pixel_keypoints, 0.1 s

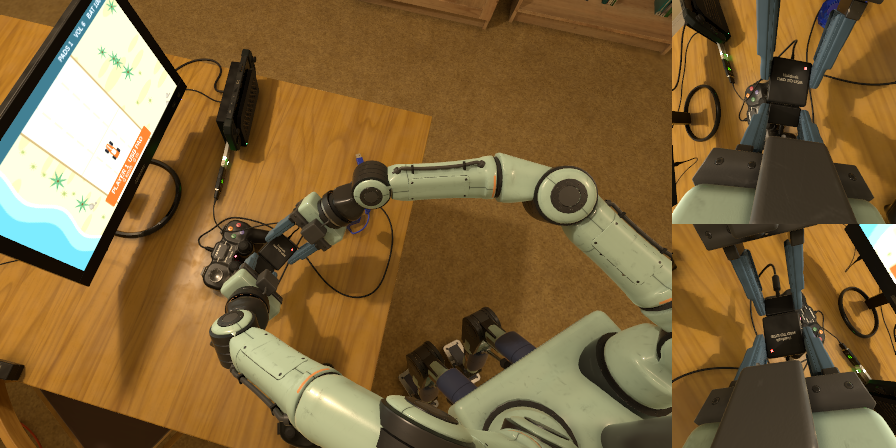R -102 43 818, -73 49 48, -65 -71 -27, 53. L -145 89 801, -3 -33 94, 65 71 27, 43. Camera 893, 2 -36 -93

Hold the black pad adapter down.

R492481501460544501437511504 L405629490425595490406566493
